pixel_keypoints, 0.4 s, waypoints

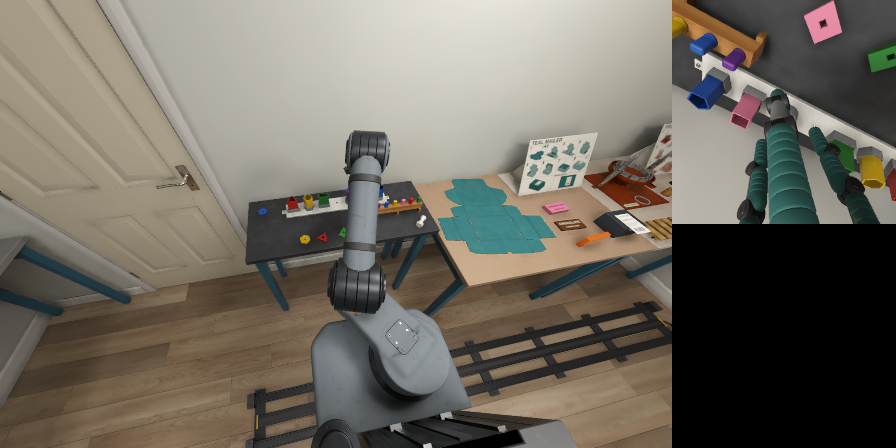R 111 -116 1026, 8 19 98, -19 97 -17, 60. Base. Head -9 52. Camera 883, 0 -61 -79

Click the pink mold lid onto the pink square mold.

R526473497530474494525497496 B500500500
